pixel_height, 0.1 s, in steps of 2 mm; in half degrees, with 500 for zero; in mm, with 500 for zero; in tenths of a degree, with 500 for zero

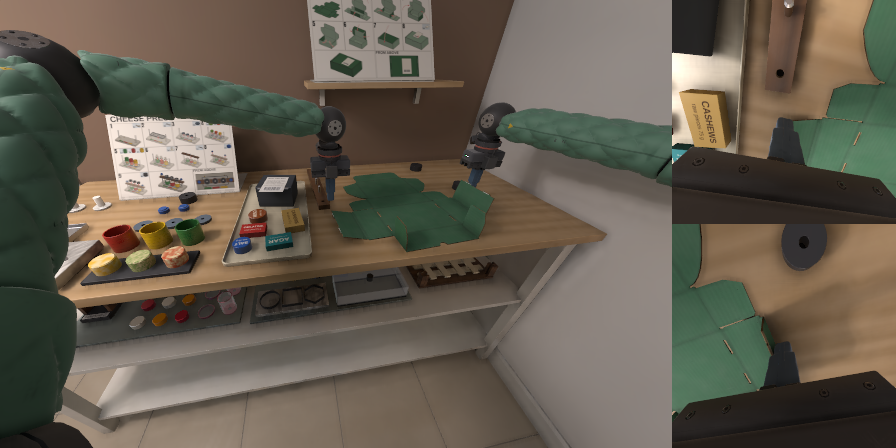R 460 329 700, 0 100 0, 99 0 15, 0. L -18 329 632, 0 100 0, 99 0 15, 0. Base. Camera 1237, 0 57 82, 100 0 0

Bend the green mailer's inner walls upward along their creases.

R458184453501500500500 L338192453501500500500
